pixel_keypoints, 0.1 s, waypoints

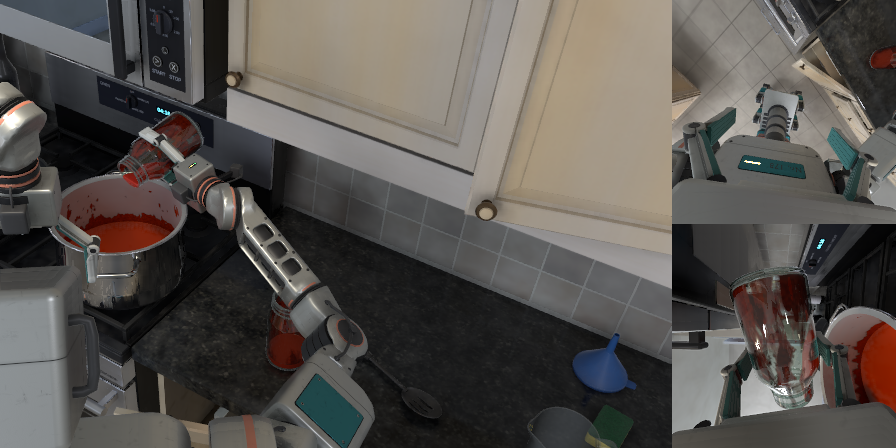R -386 -151 1547, -72 -46 52, 9 68 73, 95. L -437 82 1056, -10 79 60, 98 -3 20, 144. Camera 2115, 10 -79 -60

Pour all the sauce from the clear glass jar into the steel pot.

R353429500312367504324417495 L188484499
